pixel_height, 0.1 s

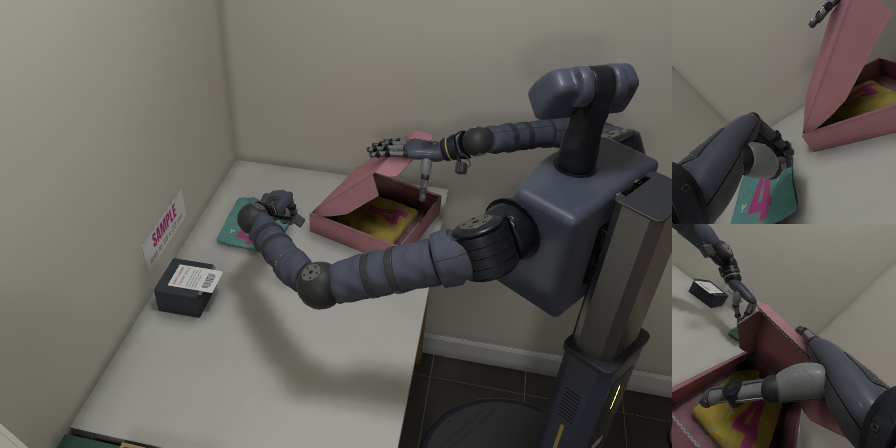R 170 1069 1506, -44 89 13, -87 -46 18, 96, tips 90 -15 94, 27 144 96, 4 153 102, -17 145 98, -40 123 85. L -117 1148 1427, 20 90 38, -20 42 -89, 0, tips 15 -41 124, 21 -51 126, 4 -49 125, -12 -51 122, -28 -53 109. Base. Camera 1264, 0 63 77, 100 0 0

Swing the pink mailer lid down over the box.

R400176195499510502500t493498505i500500500m500500500r500499501l500500500 L290218116t500497499i499503499m500500500r500500500l500499500 B500500500
